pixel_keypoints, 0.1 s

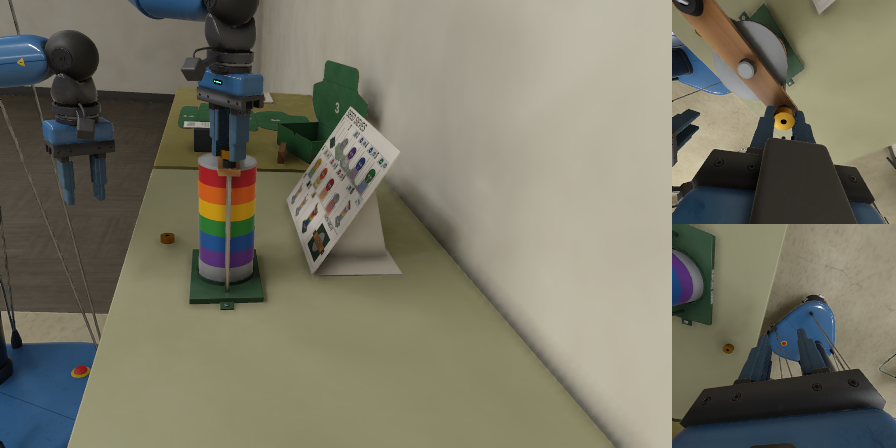R -422 -51 931, -9 92 38, -75 19 -63, 38. L -169 -116 875, -9 92 39, 81 29 -50, 28. Base. Camera 513, 9 -92 -38

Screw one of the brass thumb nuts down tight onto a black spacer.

R243348500 L395273500396392505391387496 B500500500
